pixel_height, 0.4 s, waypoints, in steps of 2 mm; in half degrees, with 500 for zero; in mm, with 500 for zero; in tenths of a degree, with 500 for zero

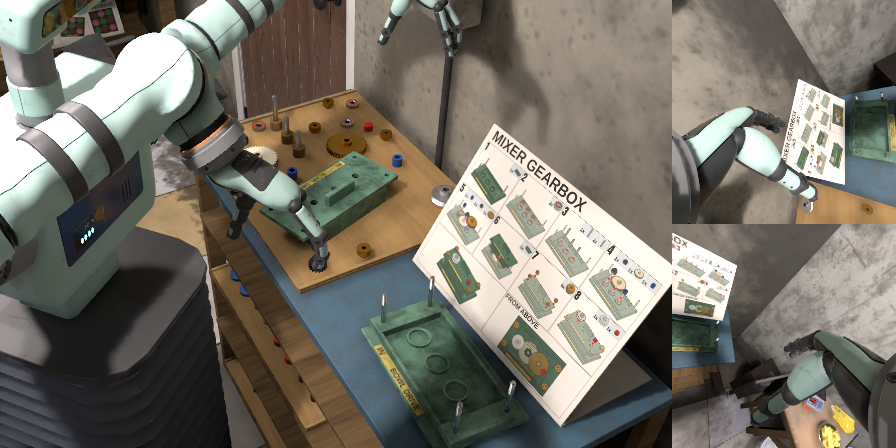R -63 536 590, 0 100 0, 93 0 -37, 81, tips 13 -10 103, 18 89 104, 3 90 105. L 115 526 1002, -5 100 -2, -96 -4 29, 81, tips 13 10 103, 20 -89 104, 5 -90 105. Base. Camera 1848, 0 65 76, 100 0 0

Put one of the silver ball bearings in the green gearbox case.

R276242656500500500500 L440112589489458518500i500500500m500500500
